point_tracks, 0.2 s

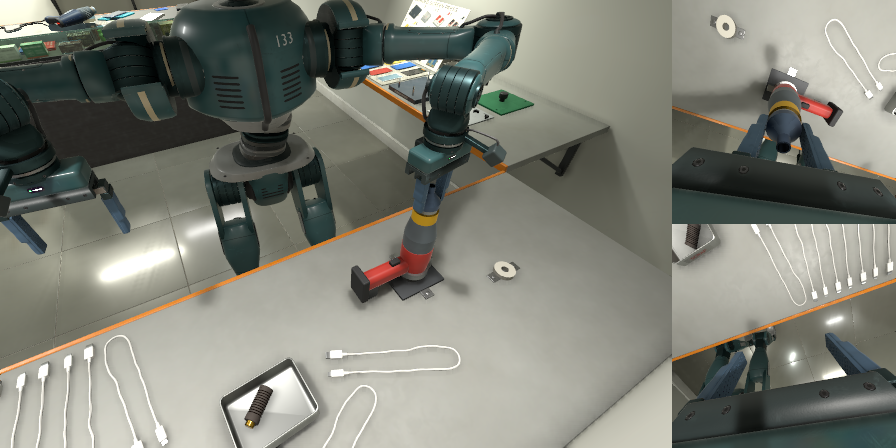R -402 16 528, 1 72 69, -93 26 -26, 110. L 177 -46 633, 1 71 70, -80 43 -42, 45. Base. Camera 642, -1 -72 -69
0: (33.0, 170.5, 0.445)
1: (126.1, 222.7, 0.545)
2: (33.5, 244.7, 0.512)
10: (441.4, 142.7, 0.549)
11: (416.1, 205.4, 0.619)
12: (439.6, 191.9, 0.646)
base: (0.000, 0.000, 0.000)

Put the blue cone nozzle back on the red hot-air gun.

0: (33.0, 170.6, 0.445)
1: (126.1, 222.9, 0.545)
2: (33.5, 244.9, 0.511)
10: (439.7, 149.8, 0.558)
11: (416.9, 209.6, 0.631)
12: (436.4, 198.3, 0.653)
